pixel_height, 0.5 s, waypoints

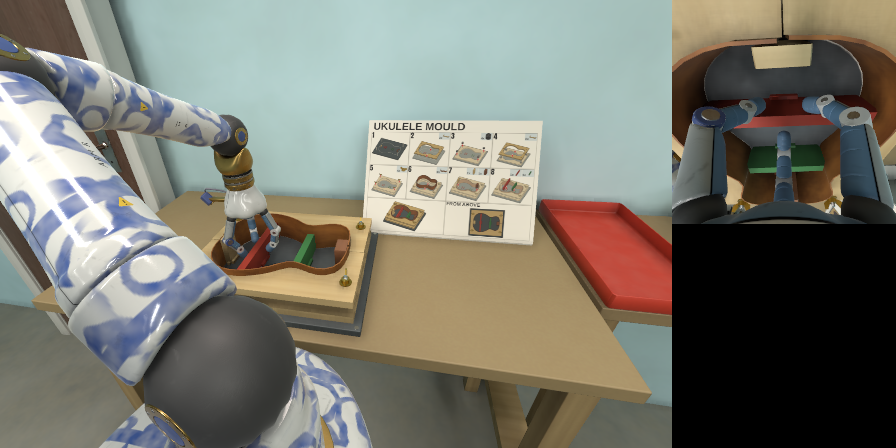R -201 401 595, 4 100 1, 69 -3 72, 49, tips 0 -33 147, 29 16 147, -27 16 147. Base. Camera 463, -2 51 86, 100 4 0

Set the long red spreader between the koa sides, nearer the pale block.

R252228105500500500499t500501500i499500500m499500500 B500500500
